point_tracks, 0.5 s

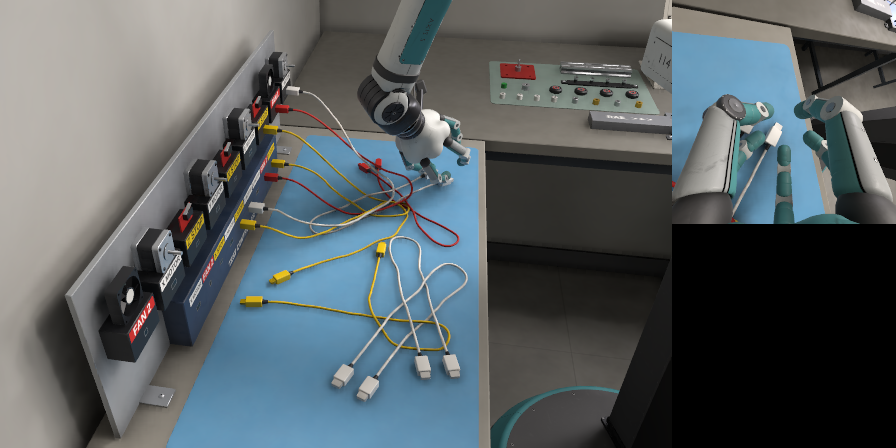R 215 -128 1245, 54 32 78, 43 68 -59, 49, tips 0 -32 147, 31 -10 147, 19 26 147, -19 26 147, -31 -10 147. Camera 688, -1 -81 -59
0: (417.1, 131.5, 1.151)
1: (434.9, 147.1, 1.265)
2: (453.6, 168.8, 1.224)
3: (0.000, -0.032, 0.147)
4: (0.031, -0.010, 0.147)
5: (0.019, 0.026, 0.147)
6: (-0.019, 0.026, 0.147)
7: (-0.031, -0.010, 0.147)

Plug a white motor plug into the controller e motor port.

0: (417.7, 139.4, 1.162)
1: (437.3, 154.6, 1.274)
2: (454.7, 176.8, 1.232)
4: (0.030, -0.010, 0.147)
5: (0.019, 0.025, 0.147)
7: (-0.030, -0.010, 0.147)
